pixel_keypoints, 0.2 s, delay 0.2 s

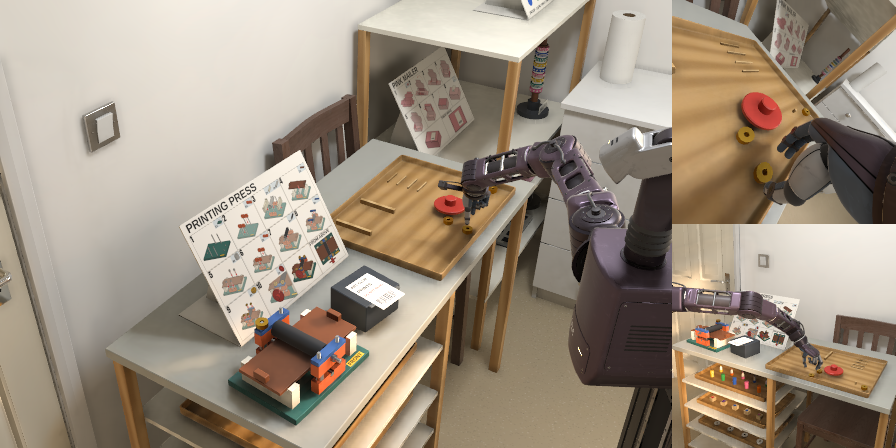R 352 -22 2023, -1 84 54, 30 -52 80, 39, tips 12 14 104, 20 65 105, 5 65 105, -8 34 55, -18 33 50. Base. Camera 1153, 0 -84 -55

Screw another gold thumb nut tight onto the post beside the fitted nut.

R637430503630496503634480503t500500500i501501500m500500500r500500499l500500500 B500500500
